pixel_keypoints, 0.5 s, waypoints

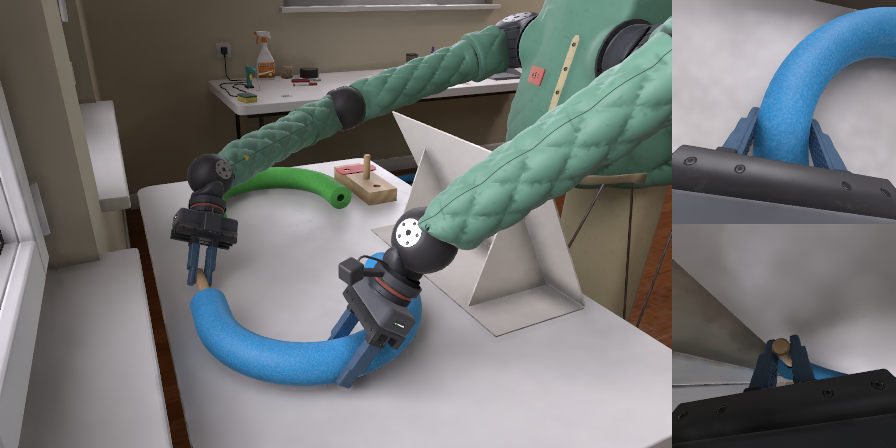R -242 98 892, 1 92 -40, 84 21 50, 16. L 4 192 698, -54 82 18, -31 -40 86, 57. Base. Camera 497, 0 -90 -43

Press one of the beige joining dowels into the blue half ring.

R373497474360590477372593469 L550602500495682494510727506 B500500500
